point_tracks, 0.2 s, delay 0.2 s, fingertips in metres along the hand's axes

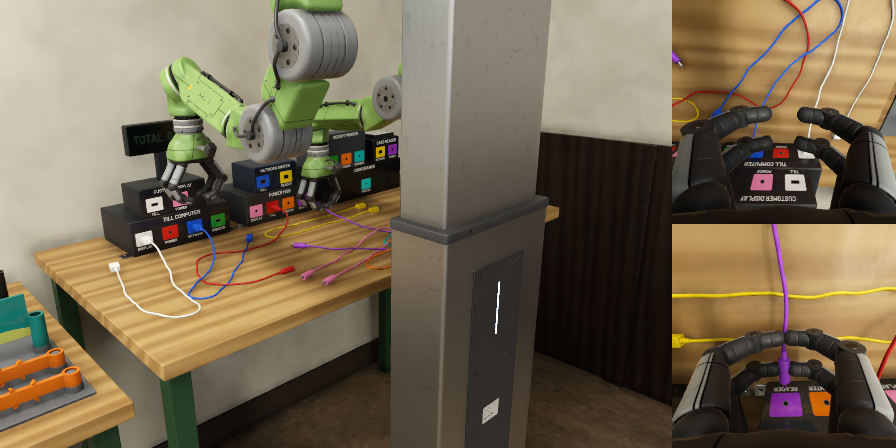R -42 -40 1588, 4 96 29, -76 22 -62, 0, tips 18 -6 130, 18 7 131, -18 10 127, -18 -11 127. L -299 -47 1241, 2 95 31, -75 22 -62, 24, tips 18 20 131, 18 -20 130, -18 -20 130, -18 20 131. Base. Camera 477, -2 -95 -31
0: (317.5, 165.1, 1.553)
1: (322.4, 207.7, 1.594)
2: (316.8, 209.2, 1.582)
3 thumb: (0.018, -0.006, 0.130)
4 index: (0.018, 0.007, 0.131)
5 middle: (-0.018, 0.010, 0.127)
6 ring: (-0.018, -0.011, 0.127)
10: (189.5, 145.3, 1.204)
11: (185.6, 203.2, 1.227)
12: (204.2, 199.2, 1.254)
13 thumb: (0.018, 0.020, 0.131)
14 index: (0.018, -0.020, 0.130)
15 middle: (-0.018, -0.020, 0.130)
16 ring: (-0.018, 0.020, 0.131)
base: (0.000, 0.000, 0.000)

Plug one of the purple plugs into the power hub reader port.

0: (314.7, 164.7, 1.562)
1: (319.6, 207.1, 1.603)
2: (314.0, 208.5, 1.591)
3 thumb: (0.018, 0.020, 0.105)
4 index: (0.018, -0.031, 0.089)
5 middle: (-0.018, -0.025, 0.096)
6 ring: (-0.018, 0.024, 0.097)
10: (189.4, 145.3, 1.204)
11: (185.5, 203.2, 1.227)
12: (204.1, 199.2, 1.255)
16 ring: (-0.018, 0.020, 0.130)
